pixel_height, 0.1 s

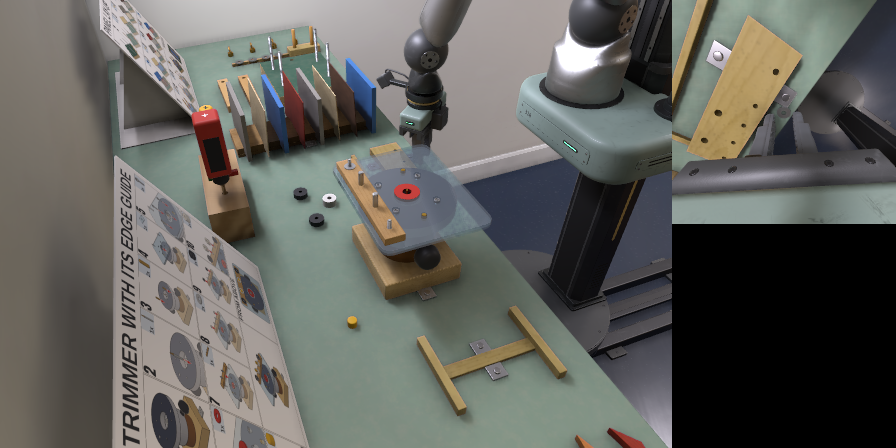R 146 618 916, 3 100 5, 54 -5 84, 21. Base. Camera 641, -3 66 75, 100 5 0

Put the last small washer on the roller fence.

R421156015500496500500 B500500500
